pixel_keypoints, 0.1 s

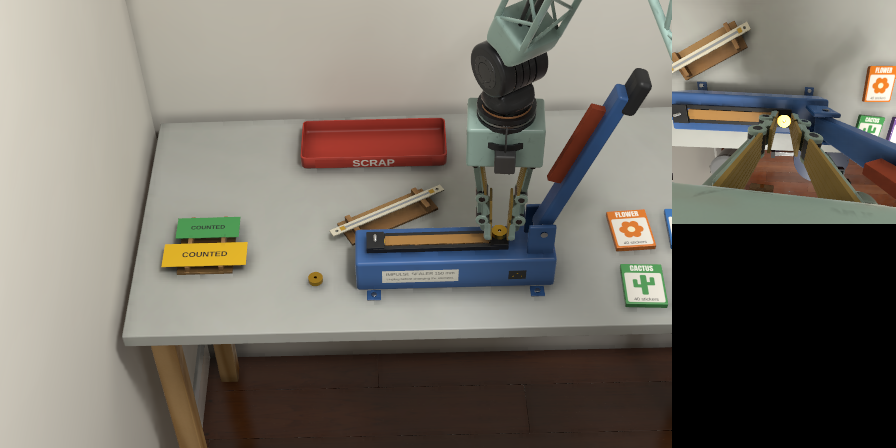R 275 -1 1878, 6 70 71, 99 3 -12, 25. Base. Camera 1486, -5 -69 -72

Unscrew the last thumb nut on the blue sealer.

R664421500650501498673494503 B500500500
